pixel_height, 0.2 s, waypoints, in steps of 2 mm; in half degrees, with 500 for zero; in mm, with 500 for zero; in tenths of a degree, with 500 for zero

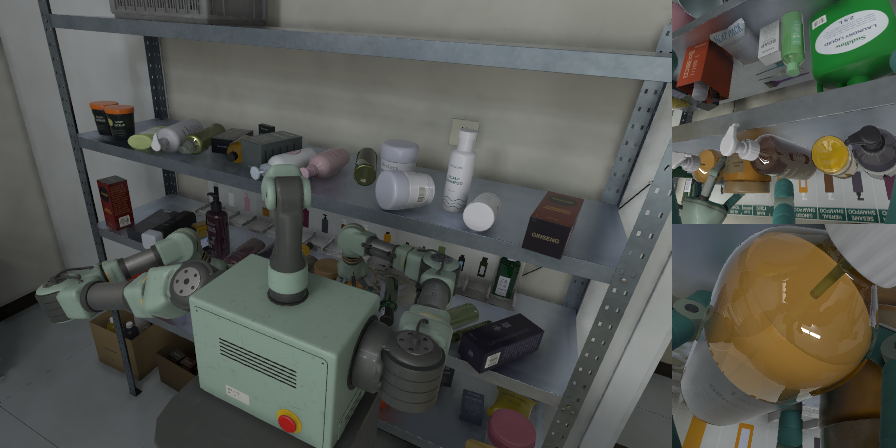R 92 764 1099, 7 94 34, -90 -9 43, 66, tips 0 -55 146, 22 22 144, -28 24 145. L -274 740 1007, 43 85 30, -85 27 45, 142, tips 0 82 147, 71 -41 147, -71 -41 147. Base. Camera 1766, 2 44 90, 100 -5 0

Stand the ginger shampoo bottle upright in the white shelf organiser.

R351286503500500500485t500541490i483467485m512476493 L231292513500500500500 B500500500
